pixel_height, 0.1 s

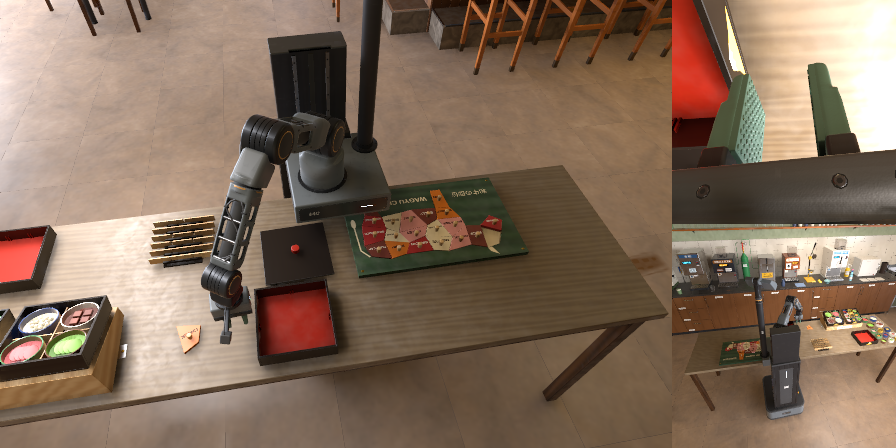R -265 1058 555, 0 100 1, -97 1 -24, 32. Base. Camera 1148, 0 77 64, 100 0 0

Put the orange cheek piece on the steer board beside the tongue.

R210316088500500501500 B500500500
